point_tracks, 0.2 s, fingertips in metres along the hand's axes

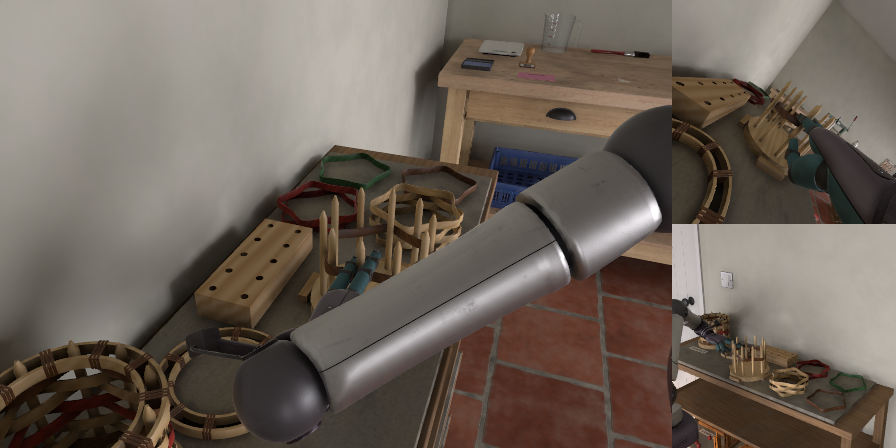R 9 148 657, 14 54 83, 32 -82 48, 58, tips 25 82 91, 28 148 91, 5 162 90, -9 34 65, -19 35 60. Base. Camera 525, 1 -86 -52
0: (326.7, 303.1, 0.558)
1: (331.9, 375.2, 0.639)
2: (351.9, 315.7, 0.676)
3 thumb: (0.025, 0.082, 0.091)
4 index: (0.028, 0.148, 0.091)
5 middle: (0.005, 0.162, 0.090)
6 ring: (-0.009, 0.034, 0.065)
7 little: (-0.019, 0.035, 0.060)
base: (0.000, 0.000, 0.000)

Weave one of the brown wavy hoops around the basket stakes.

0: (327.6, 308.3, 0.563)
1: (334.5, 375.2, 0.645)
2: (350.5, 328.0, 0.677)
3 thumb: (0.025, 0.082, 0.092)
4 index: (0.022, 0.139, 0.102)
5 middle: (0.008, 0.157, 0.097)
6 ring: (-0.010, 0.034, 0.065)
7 little: (-0.018, 0.036, 0.060)
